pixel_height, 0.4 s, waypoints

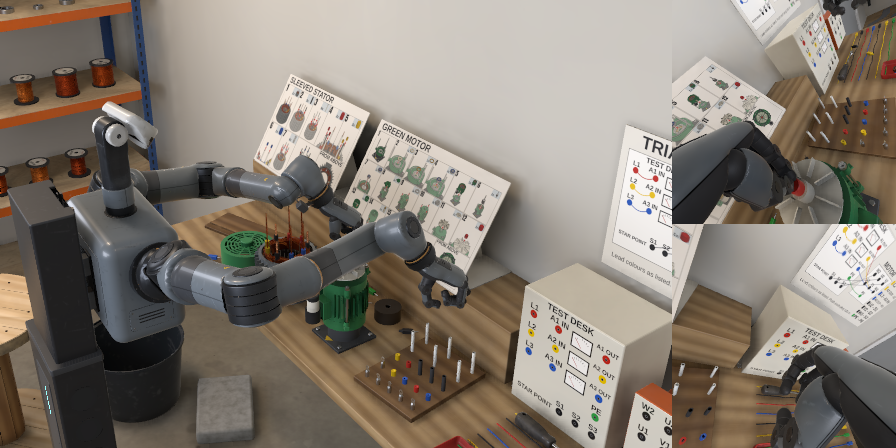R 229 999 1462, 0 100 -2, 100 0 7, 6, tips 17 31 108, 25 62 109, 6 44 75, -13 40 66. L 26 1041 1770, -1 100 -1, -100 -1 3, 0, tips 16 -44 122, 24 -53 125, 6 -50 123, -13 -41 62. Base. Camera 1292, 0 48 88, 100 0 0

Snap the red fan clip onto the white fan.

R443306294500500500499t500500500i499501500m500500500r500500500 L345247255500500500500t503482492i499513495m500508496r500500500 B500500500
